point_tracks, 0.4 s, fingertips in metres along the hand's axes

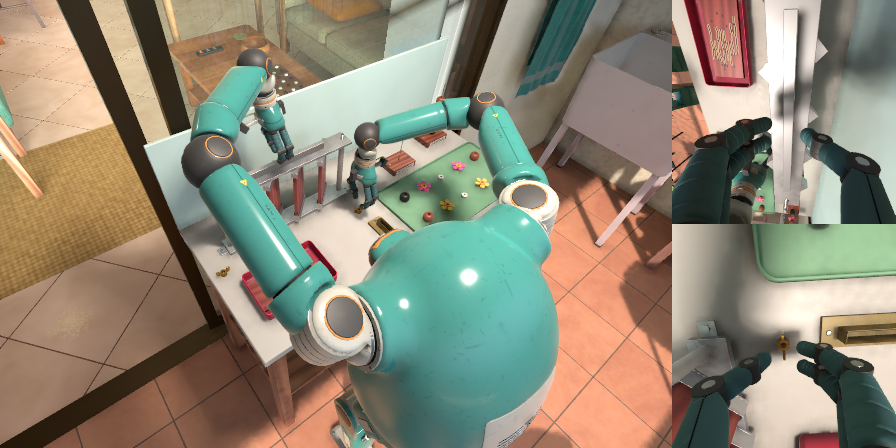R 75 -77 1201, -4 66 75, 61 61 -51, 27, tips 0 -23 145, 12 22 147, -12 22 147. L -146 -184 1002, 11 64 76, -57 -59 58, 31, tips 0 27 146, 12 -21 146, -12 -21 146. Base. Camera 1746, 5 -64 -77
0: (362.9, 168.4, 1.111)
1: (354.6, 193.8, 1.213)
2: (364.3, 202.7, 1.189)
3 thumb: (0.000, -0.023, 0.145)
4 index: (0.012, 0.022, 0.147)
5 middle: (-0.012, 0.022, 0.147)
10: (266.9, 111.6, 0.911)
11: (273.6, 146.9, 1.017)
12: (283.2, 156.4, 0.987)
13 thumb: (0.000, 0.027, 0.146)
14 index: (0.012, -0.021, 0.146)
15 middle: (-0.012, -0.021, 0.146)
base: (0.000, 0.000, 0.000)

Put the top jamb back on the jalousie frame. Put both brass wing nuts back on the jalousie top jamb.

0: (362.8, 168.7, 1.111)
1: (354.5, 194.0, 1.213)
2: (364.3, 202.9, 1.189)
4 index: (0.012, 0.021, 0.146)
5 middle: (-0.012, 0.021, 0.146)
10: (239.5, 126.1, 0.852)
11: (247.1, 162.5, 0.956)
12: (256.4, 172.7, 0.930)
13 thumb: (0.000, 0.023, 0.145)
14 index: (0.012, -0.022, 0.146)
15 middle: (-0.012, -0.022, 0.146)
